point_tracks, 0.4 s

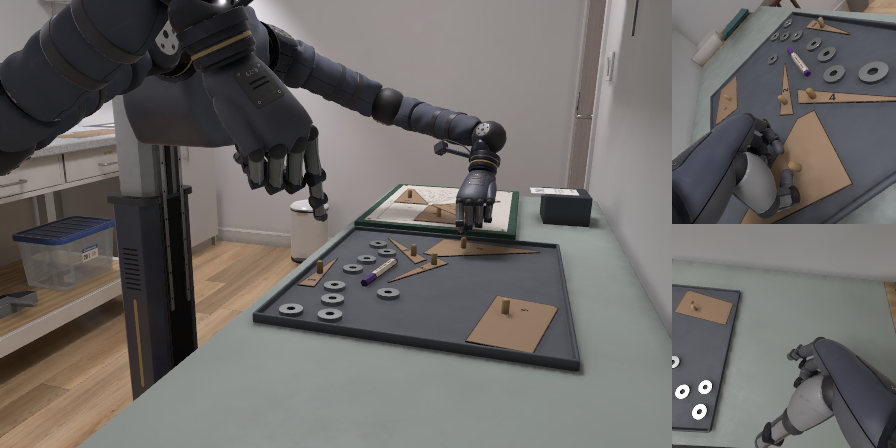R -59 -44 588, -8 67 74, 74 53 -41, 72, tips 15 -12 123, 15 106 124, 6 44 75, -10 40 66, -21 39 60. L 275 23 1184, 0 97 26, 43 -23 87, 12, tips 18 -28 106, 18 -66 108, 7 -44 74, -10 -40 66, -21 -39 59. Base. Camera 363, 0 -97 -26
0: (279.4, 83.4, 0.500)
1: (248.8, 159.8, 0.607)
2: (310.2, 203.8, 0.569)
3: (0.015, -0.012, 0.123)
4: (0.015, 0.106, 0.124)
5: (0.006, 0.044, 0.075)
6: (-0.010, 0.040, 0.066)
7: (-0.021, 0.039, 0.060)
10: (468.4, 177.8, 1.153)
11: (466.4, 231.9, 1.198)
12: (463.0, 235.7, 1.170)
13: (0.018, -0.028, 0.106)
14: (0.018, -0.066, 0.108)
15: (0.007, -0.044, 0.074)
16: (-0.010, -0.040, 0.066)
17: (-0.021, -0.039, 0.059)
base: (0.000, 0.000, 0.000)

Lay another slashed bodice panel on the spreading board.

0: (279.2, 83.1, 0.500)
1: (248.8, 159.5, 0.607)
2: (310.1, 203.4, 0.570)
5: (0.006, 0.043, 0.075)
10: (468.0, 179.4, 1.154)
11: (466.2, 233.5, 1.198)
12: (462.9, 237.2, 1.171)
13: (0.018, -0.029, 0.106)
17: (-0.022, -0.039, 0.059)
